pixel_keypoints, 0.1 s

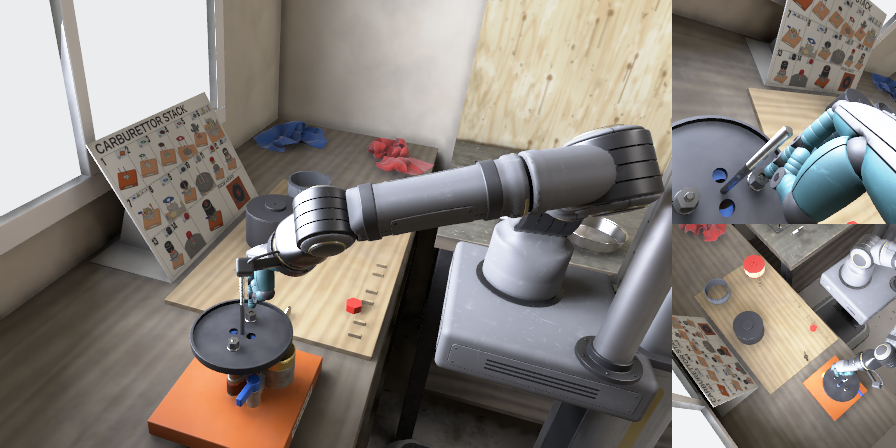R -115 109 682, -25 87 42, -42 -48 77, 0, tips 18 37 67, 14 41 105, 5 37 63. Base. Camera 1430, 9 -87 -49

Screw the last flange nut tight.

R434505498420621500416608499t501501501i500500500m500500500
